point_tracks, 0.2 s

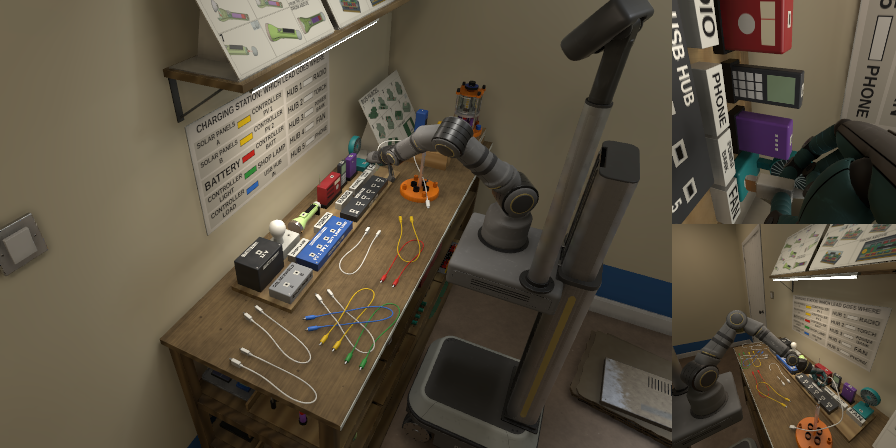R 157 -223 1747, 28 15 95, -90 -31 31, 0, tips 12 33 90, 16 50 93, 5 38 53. Base. Camera 1002, 0 -80 -60
0: (370.6, 153.8, 1.633)
1: (379.8, 163.9, 1.744)
2: (374.9, 162.5, 1.750)
3: (0.012, 0.033, 0.090)
4: (0.016, 0.050, 0.093)
5: (0.005, 0.038, 0.053)
base: (0.000, 0.000, 0.000)

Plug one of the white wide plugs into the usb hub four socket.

0: (368.0, 161.8, 1.657)
1: (377.4, 171.1, 1.767)
2: (372.5, 169.7, 1.774)
3: (0.018, 0.056, 0.072)
4: (0.020, 0.027, 0.074)
